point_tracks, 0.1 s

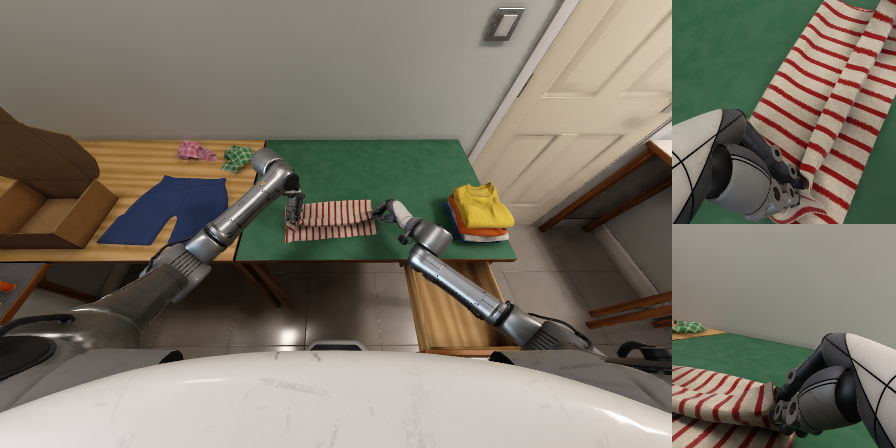R 136 -26 807, -59 18 78, -10 -98 15, 0, tips 19 51 134, 27 58 137, 6 45 131, -11 51 132. L -148 -15 796, -10 90 43, -40 36 -84, 0, tips 18 -46 135, 27 -56 136, 8 -51 135, -11 -51 131. Base. Head 0 56. Camera 1498, 0 -56 -83
0: (400.0, 208.1, 0.713)
1: (373.0, 218.6, 0.806)
2: (372.3, 213.1, 0.809)
3: (0.019, 0.051, 0.134)
4: (0.027, 0.058, 0.137)
5: (0.006, 0.045, 0.131)
6: (-0.011, 0.051, 0.132)
10: (294.0, 186.0, 0.745)
11: (291.7, 219.6, 0.788)
12: (294.9, 217.7, 0.805)
13: (0.018, -0.046, 0.135)
14: (0.027, -0.056, 0.136)
15: (0.008, -0.051, 0.135)
16: (-0.011, -0.051, 0.131)
base: (0.000, 0.000, 0.000)
head: (0.002, 0.978)

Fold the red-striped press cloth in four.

0: (400.0, 208.1, 0.713)
1: (373.3, 218.7, 0.806)
2: (372.5, 213.2, 0.809)
3: (0.023, 0.087, 0.114)
4: (0.019, 0.031, 0.124)
5: (0.006, 0.042, 0.129)
6: (-0.011, 0.052, 0.132)
10: (294.1, 187.0, 0.743)
11: (292.0, 220.5, 0.788)
12: (295.2, 218.4, 0.805)
13: (0.023, -0.084, 0.113)
14: (0.019, -0.031, 0.124)
15: (0.005, -0.040, 0.129)
16: (-0.011, -0.052, 0.131)
